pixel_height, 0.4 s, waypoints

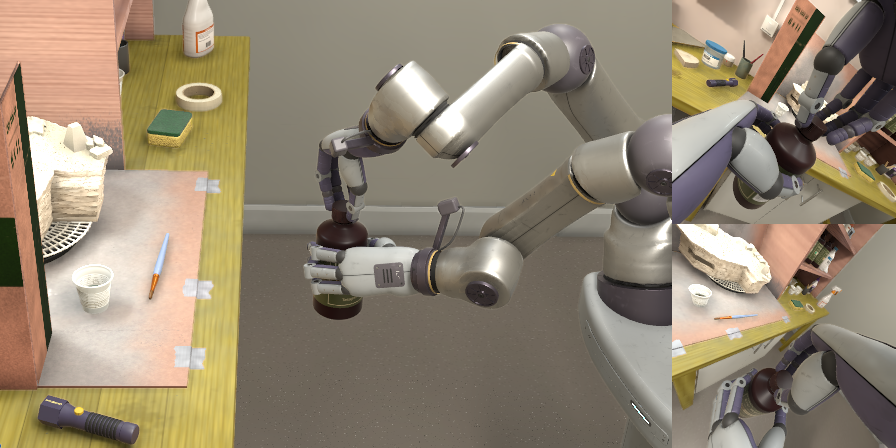R 41 816 1349, -1 100 0, -49 -1 87, 24, tips 10 31 136, 24 70 138, 6 73 139, -13 66 134. L 42 892 1356, -39 34 85, 91 -1 42, 62, tips 15 -12 137, 26 -90 138, 6 -91 138, -16 -94 134. Camera 1021, 2 53 85, 100 -4 0

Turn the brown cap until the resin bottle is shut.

R340204206500517499484t512538484i498480492m500482492r500500500 L338248128501499499485t506462492i501515498m500515497r499507500
